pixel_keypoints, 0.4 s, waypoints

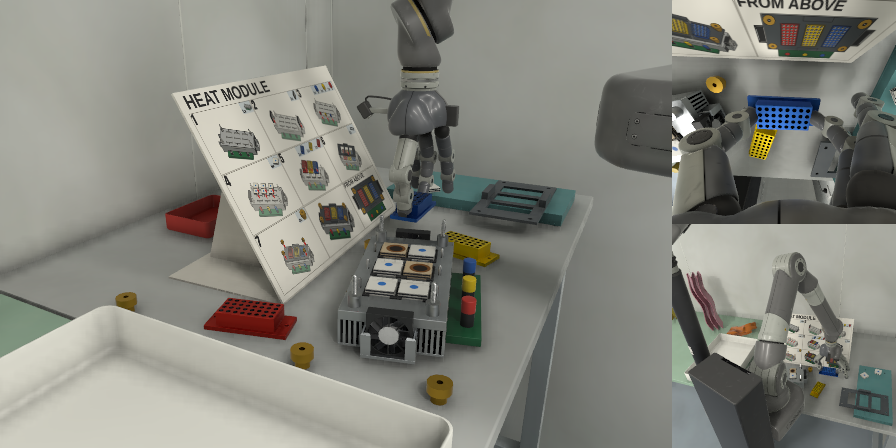R 132 -49 952, 1 94 35, 45 -31 83, 68, tips 0 -47 176, 30 96 176, 0 44 178, -30 94 176. Base. Camera 361, 0 -94 -35

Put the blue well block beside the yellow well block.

R580387516569499524583480509t500516498i500500500m500476495 B500500500
